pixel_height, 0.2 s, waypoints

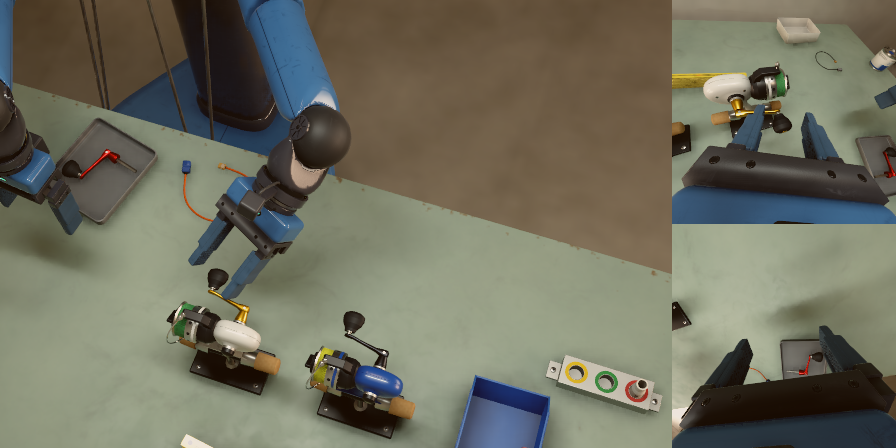R -439 1212 603, 3 99 -10, -89 7 44, 94. L -195 1197 499, -61 58 -54, -69 -5 72, 52. Camera 1343, -3 90 43, 100 4 0

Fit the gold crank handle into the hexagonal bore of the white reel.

R039207132 L222257155499500500500
